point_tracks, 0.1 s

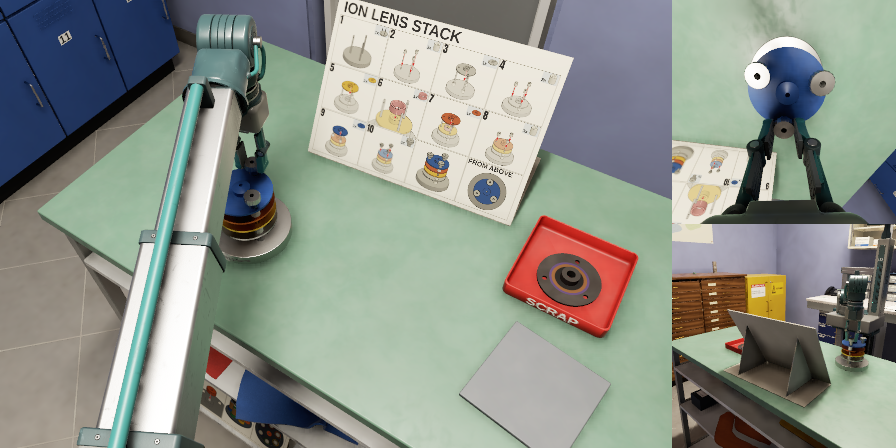R -141 -107 980, 3 62 78, -96 -21 20, 25. Camera 845, -3 -62 -78
0: (239.1, 102.3, 0.886)
1: (262.9, 161.4, 0.975)
2: (237.8, 156.3, 0.984)

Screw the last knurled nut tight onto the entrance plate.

0: (239.3, 103.2, 0.887)
1: (256.0, 160.7, 0.979)
2: (244.9, 158.4, 0.983)
